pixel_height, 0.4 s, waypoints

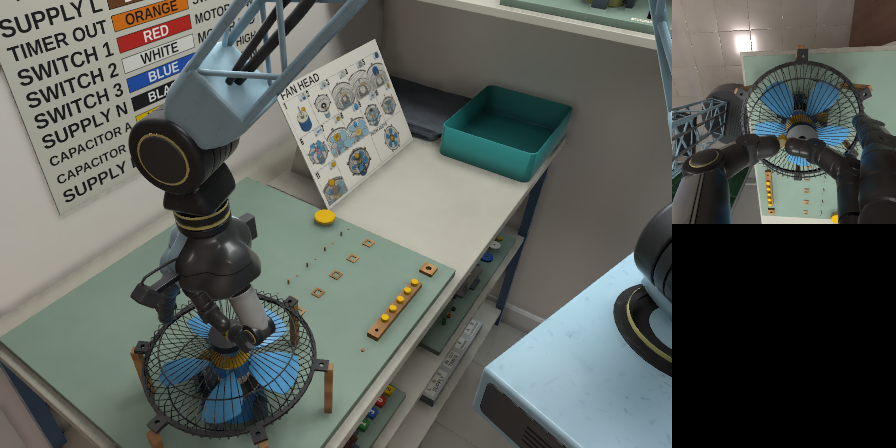R -129 539 445, 5 100 -4, -77 6 64, 5, tips 0 -18 159, 30 97 176, 0 11 160, -30 95 176. Base. Camera 763, 1 63 78, 100 -2 0

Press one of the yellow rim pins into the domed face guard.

R156377213499493498495t500514491i500500500m500480487r500500500 B500500500
